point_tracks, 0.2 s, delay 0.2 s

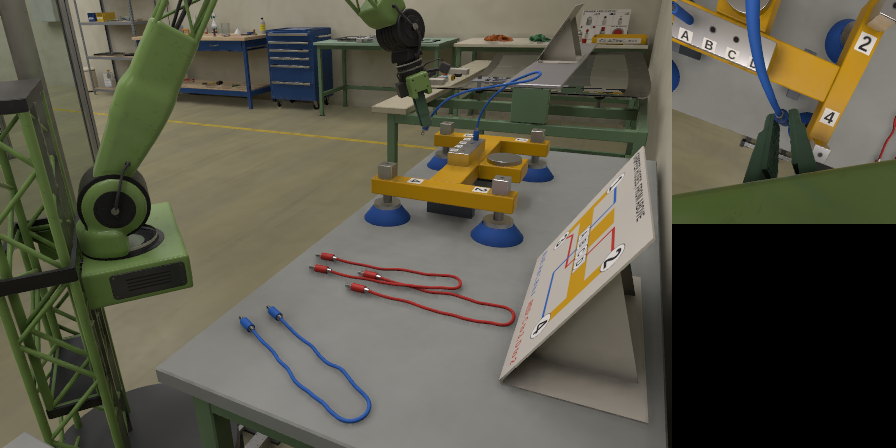R 231 -246 1314, 32 88 35, 12 33 -94, 14. Base. Camera 533, -4 -91 -40
0: (413.0, 80.0, 1.272)
1: (423.9, 125.1, 1.330)
2: (427.7, 127.1, 1.298)
base: (0.000, 0.000, 0.000)

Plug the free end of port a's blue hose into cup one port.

0: (419.7, 74.2, 1.360)
1: (434.7, 116.0, 1.406)
2: (436.2, 116.9, 1.387)
